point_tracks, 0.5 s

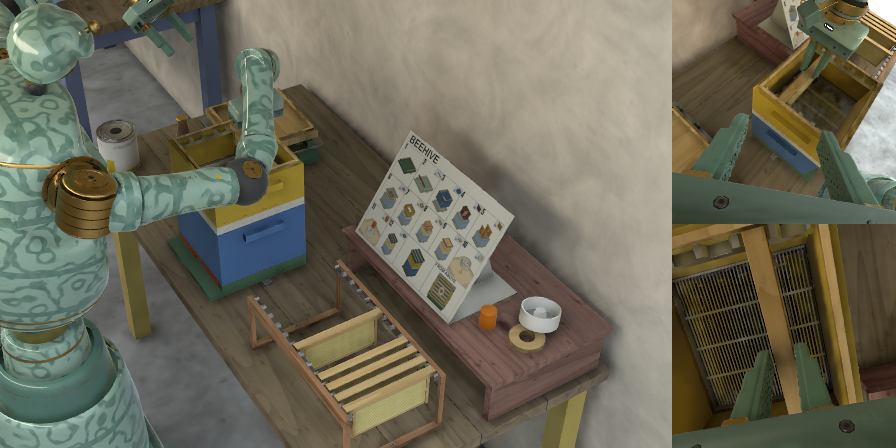R -179 -182 2356, -9 68 73, 86 -32 40, 20. L -350 -402 2381, 67 74 12, -49 55 -67, 62. Base. Camera 1664, 0 -77 -64
0: (255.3, 98.7, 2.268)
1: (245.1, 142.9, 2.348)
2: (261.5, 137.6, 2.364)
10: (140.2, 0.9, 2.366)
11: (166.3, 50.3, 2.353)
12: (188.1, 34.1, 2.409)
base: (0.000, 0.000, 0.000)

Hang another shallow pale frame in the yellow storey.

0: (266.2, 103.7, 2.180)
1: (257.0, 147.3, 2.266)
2: (275.7, 144.5, 2.274)
10: (140.1, 0.9, 2.366)
11: (166.2, 50.3, 2.353)
12: (188.0, 34.0, 2.408)
